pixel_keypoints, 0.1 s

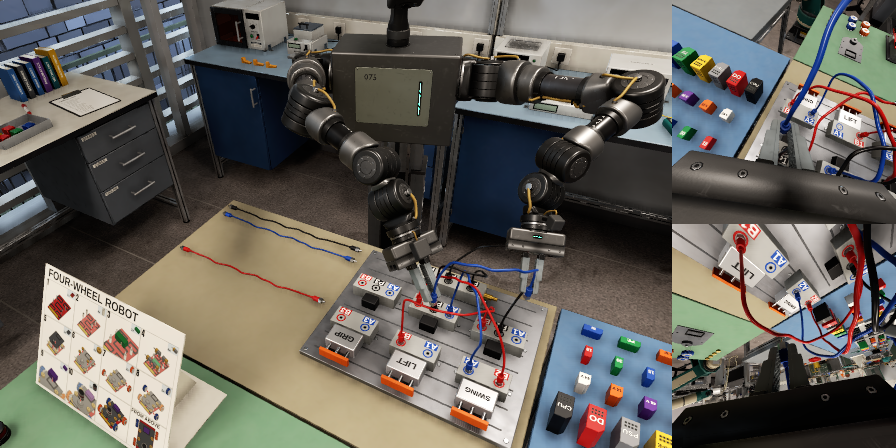R 193 143 934, 38 92 -4, 87 -34 37, 12. L 407 135 967, -17 98 -10, -96 -14 24, 12. Base. Camera 940, -4 -78 -62

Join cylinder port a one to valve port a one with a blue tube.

R569560544588640546595635541 L692543540681622537692625540 B500500500
